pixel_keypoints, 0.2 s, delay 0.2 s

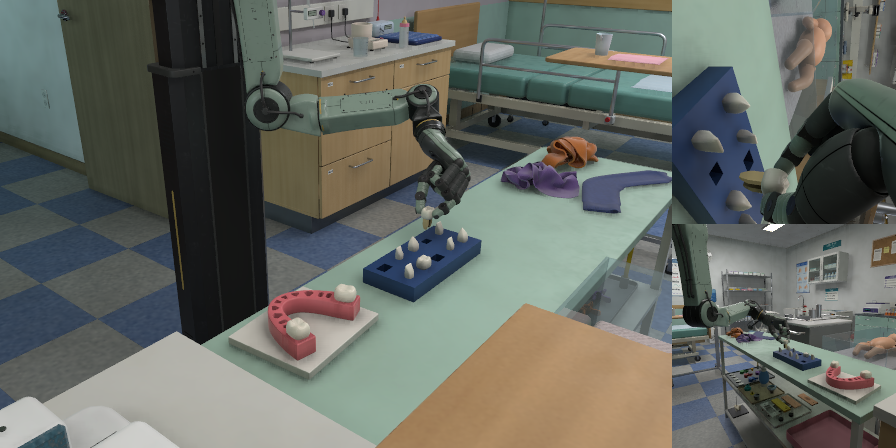R 192 -31 1287, -46 85 -25, 77 24 -59, 9, tips 20 36 148, 21 73 150, 8 54 76, -13 51 67. Camera 605, 0 -91 -41

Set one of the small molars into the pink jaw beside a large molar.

R613395459588472456598475461t501510497i501491497m500500500r500500500
